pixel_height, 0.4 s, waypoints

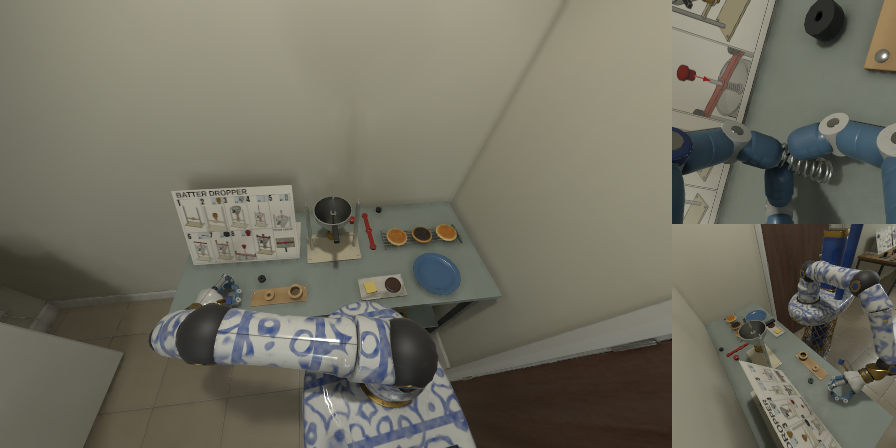R -371 770 340, 28 52 81, -17 85 -50, 9, tips 0 -10 129, 13 4 131, -13 4 131. Base. Camera 805, 0 78 63, 100 0 0

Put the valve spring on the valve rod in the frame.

R232283038535500488491t500501499i490499494m510498494 B500500500
